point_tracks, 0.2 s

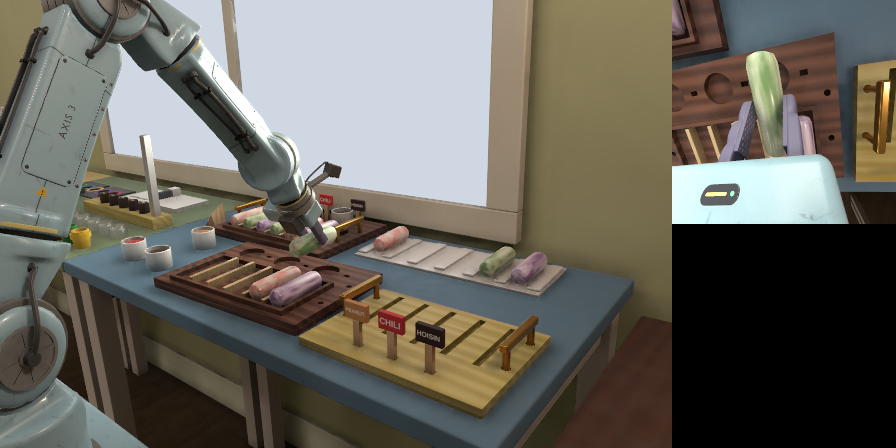R -30 24 1001, 39 64 66, 79 13 -59, 32. Base. Camera 415, -5 -96 -29
0: (288.8, 191.2, 0.922)
1: (307.3, 234.0, 1.016)
2: (329.5, 238.1, 0.986)
base: (0.000, 0.000, 0.000)

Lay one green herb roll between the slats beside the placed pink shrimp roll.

0: (259.9, 196.3, 0.911)
1: (281.1, 239.0, 1.006)
2: (302.5, 243.6, 0.976)
